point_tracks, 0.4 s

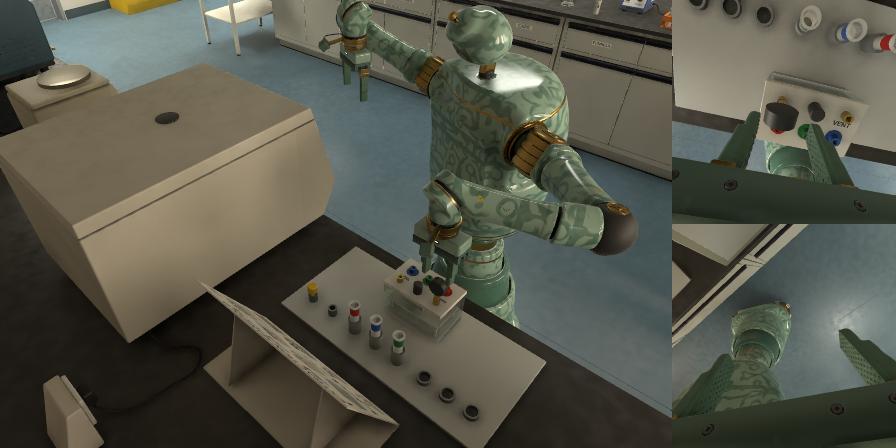R 55 -389 1443, 3 77 64, -36 -59 72, 110. L 218 105 1078, 5 78 63, -72 -41 56, 49. Base. Camera 990, -3 -77 -64
0: (353.7, 45.8, 1.366)
1: (363.3, 96.6, 1.396)
2: (345.6, 78.7, 1.490)
10: (441.8, 229.1, 1.003)
11: (423.7, 264.7, 1.098)
12: (450.6, 279.8, 1.059)
base: (0.000, 0.000, 0.000)

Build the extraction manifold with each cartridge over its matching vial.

0: (353.5, 46.0, 1.366)
1: (363.1, 96.7, 1.396)
2: (345.4, 78.9, 1.490)
10: (403.7, 215.1, 1.017)
11: (390.3, 252.1, 1.110)
12: (413.1, 265.1, 1.075)
